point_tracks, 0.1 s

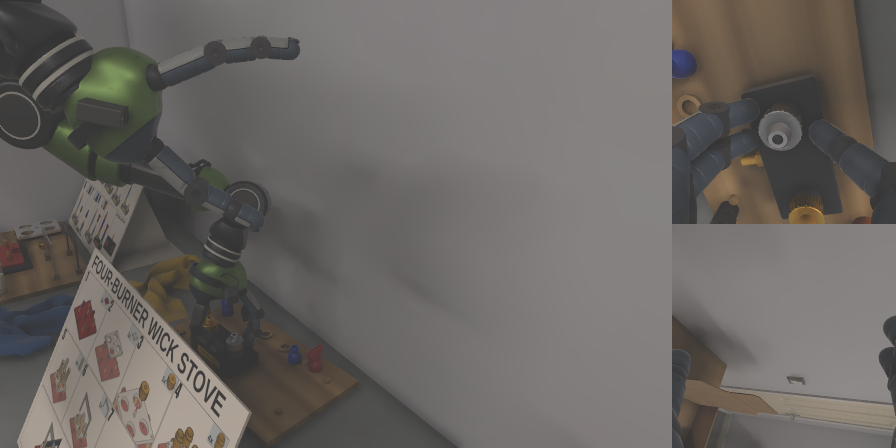R -61 -73 426, 97 18 18, 23 -91 -34, 126, tips 0 -75 146, 12 74 147, -12 74 147. L -173 195 852, 14 93 33, -91 25 -33, 34, tips 0 26 145, 12 -25 146, -12 -25 146. Base. Camera 562, 0 -93 -37
0: (112.4, 103.8, 0.404)
1: (246.5, 215.6, 0.451)
2: (279.0, 46.3, 0.401)
3: (0.000, -0.075, 0.146)
4: (0.012, 0.074, 0.147)
5: (-0.012, 0.074, 0.147)
10: (216.3, 274.8, 0.812)
11: (216.1, 344.4, 0.843)
12: (247.4, 333.8, 0.861)
13: (0.000, 0.026, 0.145)
14: (0.012, -0.025, 0.146)
15: (-0.012, -0.025, 0.146)
base: (0.000, 0.000, 0.000)

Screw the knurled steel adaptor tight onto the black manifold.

0: (112.7, 103.9, 0.404)
1: (246.8, 215.9, 0.450)
2: (279.5, 46.5, 0.401)
10: (222.8, 275.3, 0.807)
11: (222.5, 348.2, 0.828)
12: (242.0, 331.0, 0.872)
14: (0.012, -0.024, 0.146)
